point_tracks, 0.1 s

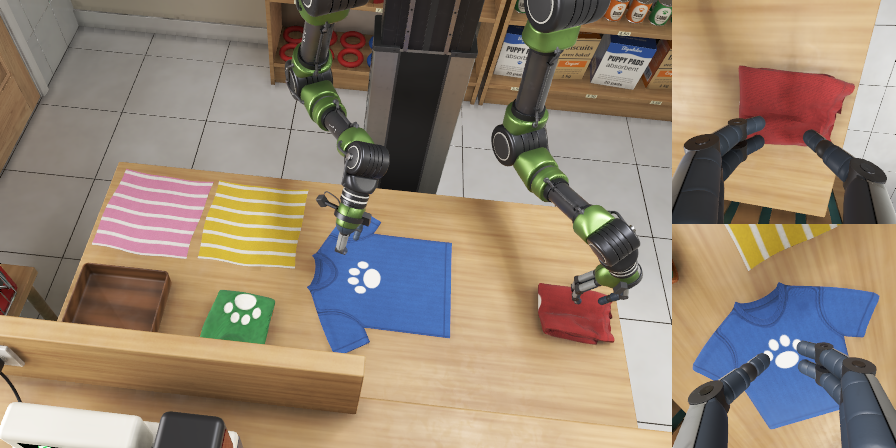R 29 41 1447, -4 55 83, 40 -76 52, 29, tips 0 -24 146, 12 22 147, -12 22 147. L 590 170 1418, -16 53 83, 98 20 5, 41, tips 0 30 146, 12 -29 147, -12 -29 147. Base. Camera 1356, 4 -56 -83
0: (350.0, 211.5, 1.347)
1: (343.0, 248.4, 1.435)
2: (351.1, 232.4, 1.460)
3: (0.000, -0.024, 0.146)
4: (0.012, 0.022, 0.147)
5: (-0.012, 0.022, 0.147)
10: (618.1, 272.3, 1.318)
11: (602.8, 299.1, 1.419)
12: (577.4, 293.9, 1.416)
13: (0.000, 0.030, 0.146)
14: (0.012, -0.029, 0.147)
15: (-0.012, -0.029, 0.147)
base: (0.000, 0.000, 0.000)

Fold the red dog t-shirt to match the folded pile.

0: (350.0, 211.5, 1.347)
1: (343.0, 248.3, 1.435)
2: (351.1, 232.4, 1.460)
5: (-0.012, 0.022, 0.146)
10: (600.8, 269.3, 1.318)
11: (589.4, 296.5, 1.419)
12: (562.9, 291.7, 1.418)
